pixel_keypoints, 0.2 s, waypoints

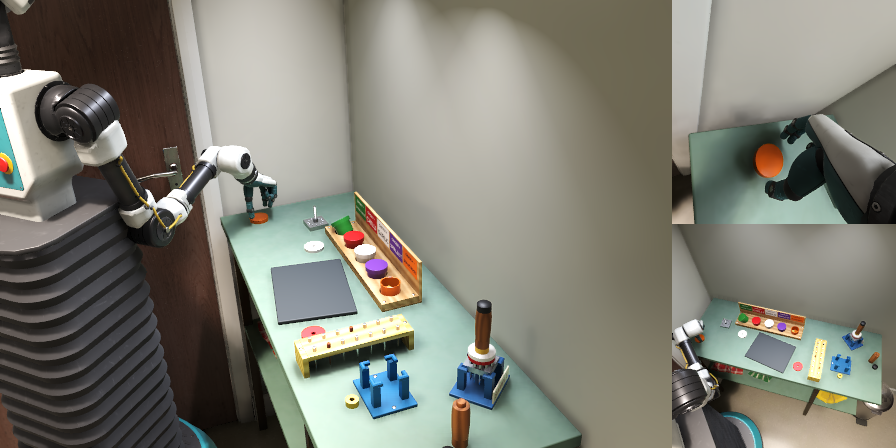R -226 -46 1946, 6 89 45, 45 -43 78, 68, tips 15 6 124, 23 88 125, 6 88 125, -10 40 66, -21 39 59. Base. Camera 873, -6 -89 -46

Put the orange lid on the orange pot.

R418420503413487501430467505t500500500i500500500m500500500r500500500l500500500 B500500500
